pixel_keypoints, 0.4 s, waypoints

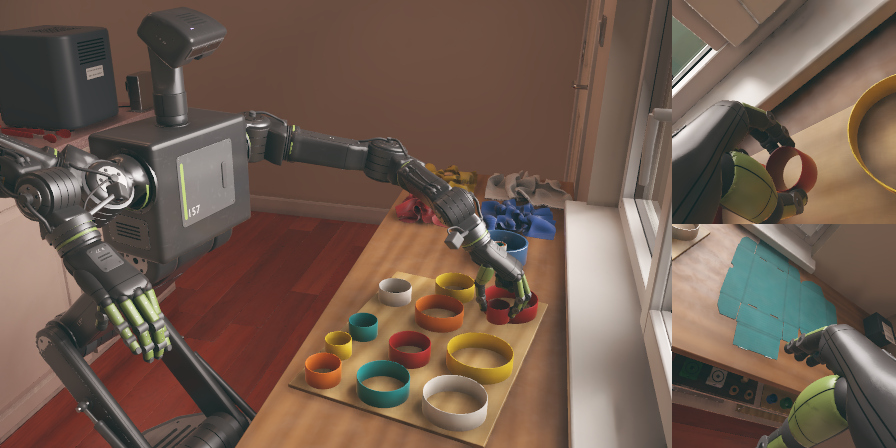R -287 154 924, 1 92 38, 87 19 -46, 96, tips 15 -12 123, 21 106 124, 4 106 125, -13 107 122, -28 104 102. L 324 167 1318, 0 93 38, -94 -12 30, 39, tips 15 -20 124, 24 -73 125, 6 -74 125, -10 -40 60, -21 -40 54. Base. Camera 728, -1 -92 -38

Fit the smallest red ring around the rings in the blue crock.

R284547500267646500326679500 L667497545651574540672578546t501490498i499505499m500505499r500499497l500500498 B500500500
